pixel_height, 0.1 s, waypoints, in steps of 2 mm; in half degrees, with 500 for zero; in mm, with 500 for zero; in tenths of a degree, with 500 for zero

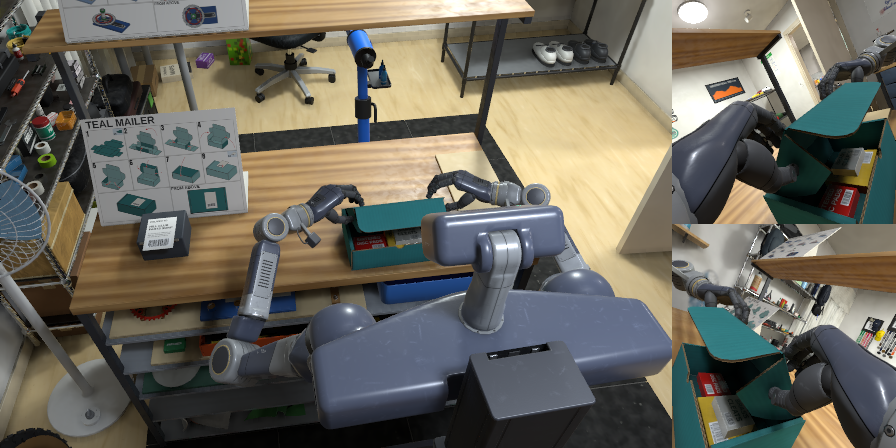R 238 908 987, -72 68 14, -59 -70 40, 29, tips 14 26 125, 21 70 125, 4 70 125, -13 65 122, -27 67 109. L 27 908 956, 64 68 34, -45 70 -55, 30, tips 14 -25 124, 21 -69 125, 4 -70 125, -12 -64 122, -28 -66 109. Base. Camera 1926, -2 71 71, 100 2 0

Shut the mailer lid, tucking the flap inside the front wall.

R435204505502493504499t501501499i500500501m500500500r500501500l500501500 L354213505502507497498t501499500i499501500m500500500r500499500l500500500 B501500500
